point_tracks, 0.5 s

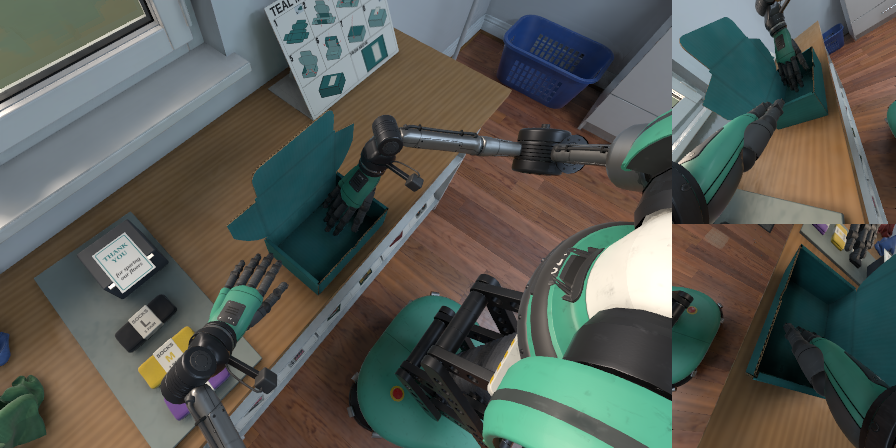R 73 -43 847, 24 26 94, -77 63 2, 30, tips 56 104 74, 27 144 97, 5 154 102, -17 141 102, -40 123 85. L -153 172 687, 2 29 96, -28 92 -28, 30, tips 55 -104 74, 27 -143 97, 4 -154 102, -18 -145 98, -40 -123 85. Base. Camera 1545, 3 -46 -89
0: (355.9, 188.2, 0.734)
1: (372.8, 199.0, 0.846)
2: (357.0, 211.9, 0.847)
3: (0.056, 0.104, 0.074)
4: (0.027, 0.144, 0.097)
5: (0.005, 0.154, 0.102)
6: (-0.017, 0.141, 0.102)
7: (-0.040, 0.123, 0.085)
10: (240.9, 305.6, 0.573)
11: (253.6, 322.2, 0.680)
12: (262.3, 297.4, 0.694)
13: (0.055, -0.104, 0.074)
14: (0.027, -0.143, 0.097)
15: (0.004, -0.154, 0.102)
16: (-0.018, -0.145, 0.098)
17: (-0.040, -0.123, 0.085)
base: (0.000, 0.000, 0.000)

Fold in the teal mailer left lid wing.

0: (359.3, 194.8, 0.773)
1: (374.9, 204.9, 0.885)
2: (359.9, 217.1, 0.886)
3: (0.057, 0.104, 0.074)
5: (0.004, 0.154, 0.101)
6: (-0.018, 0.145, 0.097)
7: (-0.040, 0.122, 0.086)
10: (197.9, 321.9, 0.561)
11: (219.5, 332.2, 0.672)
12: (227.8, 306.6, 0.683)
14: (0.026, -0.144, 0.097)
15: (0.005, -0.154, 0.102)
16: (-0.018, -0.144, 0.098)
base: (0.000, 0.000, -0.001)
